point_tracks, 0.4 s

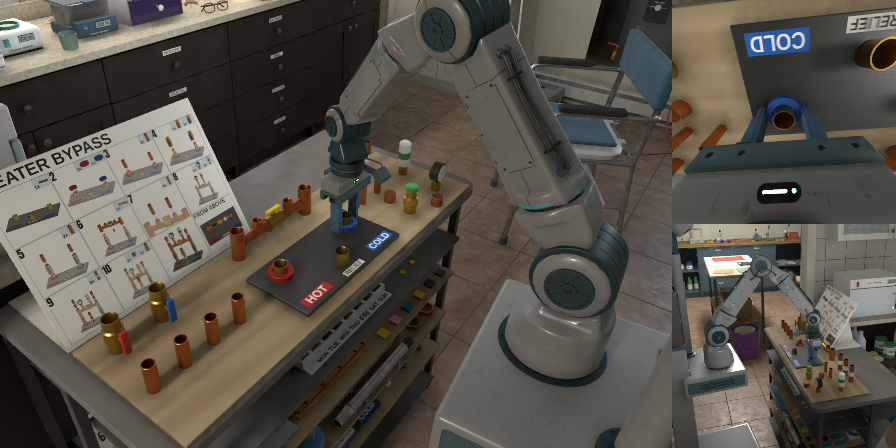R 19 -7 1160, -2 82 58, -60 45 -66, 47. Base. Camera 696, 2 -82 -58
0: (345.7, 169.6, 1.091)
1: (353.2, 212.6, 1.183)
2: (334.4, 227.0, 1.138)
base: (0.000, 0.000, 0.000)

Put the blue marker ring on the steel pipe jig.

0: (345.5, 170.1, 1.092)
1: (355.4, 211.3, 1.189)
2: (331.8, 229.3, 1.133)
